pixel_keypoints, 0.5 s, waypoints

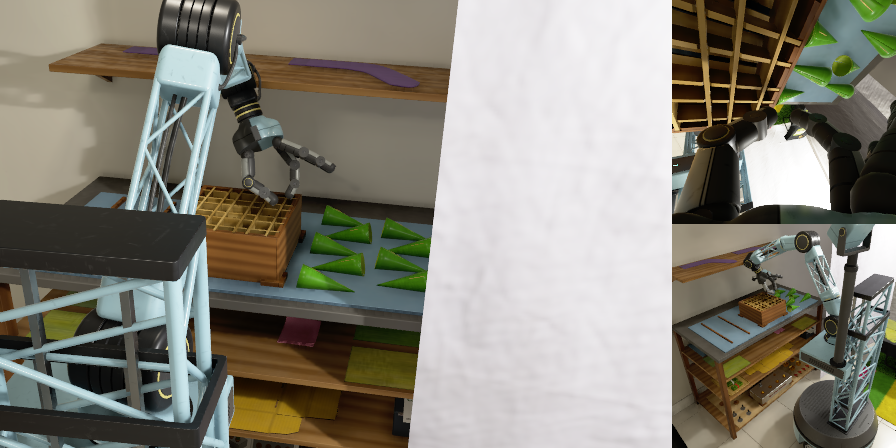R -126 -70 1526, 37 93 4, 93 -37 4, 16, tips 0 -21 176, 30 125 157, 0 18 178, -30 124 157. Base. Camera 781, 4 -90 -43

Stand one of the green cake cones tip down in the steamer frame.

R420385555456438568465420571t500500500m500500500r500499501 B500500500
